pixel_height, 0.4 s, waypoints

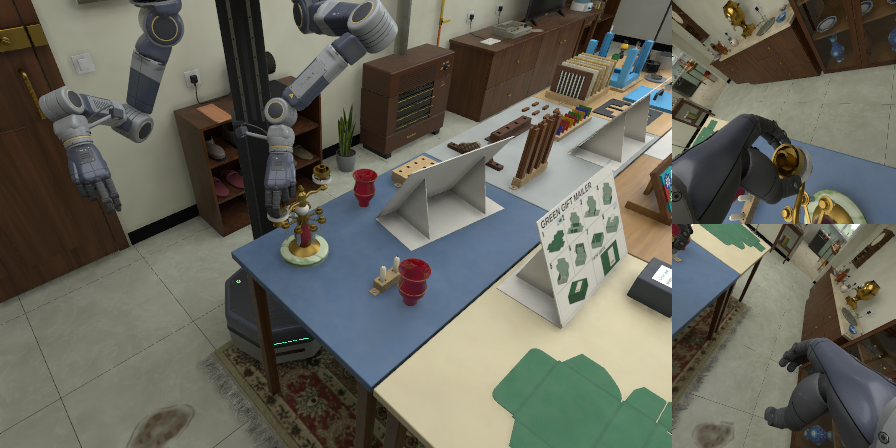R -548 611 857, 1 100 -1, 56 -1 -83, 60, tips 15 9 124, 24 84 125, 6 84 125, -10 40 66, -21 39 59. L -157 675 920, 1 100 0, 3 0 100, 42, tips 17 -18 124, 24 -75 125, 6 -75 125, -9 -40 59, -21 -40 53. Base. Camera 917, 0 63 78, 100 0 0

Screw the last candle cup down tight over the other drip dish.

R110199307500500500501t499500500i500500500m500501500r500500500l501500499 L276205241500591500485t499486497i499507499m500507498r499499498l500499498 B500500500
